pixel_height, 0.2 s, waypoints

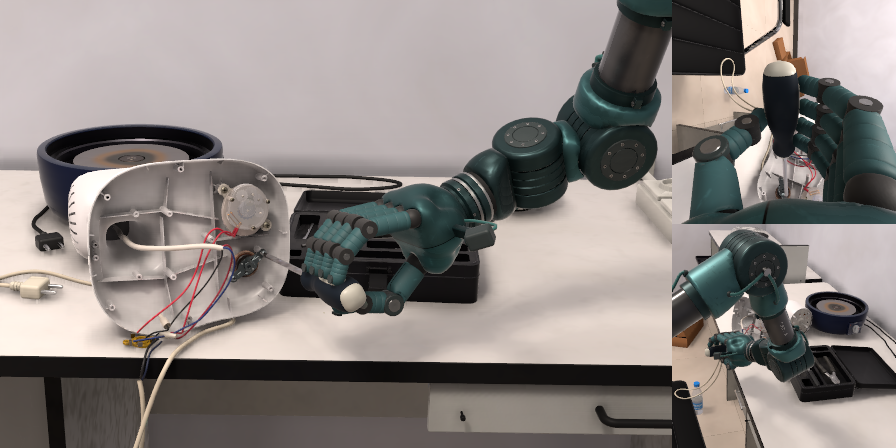R 9 398 971, -82 39 -43, -42 -91 -3, 24, tips 0 -23 145, 35 19 146, 12 19 146, -12 18 146, -35 16 146. Camera 510, 1 33 94, 100 -2 0

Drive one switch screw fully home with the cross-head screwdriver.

R334277116520493456485t500527489i500488496m500486495r500489496l500490496
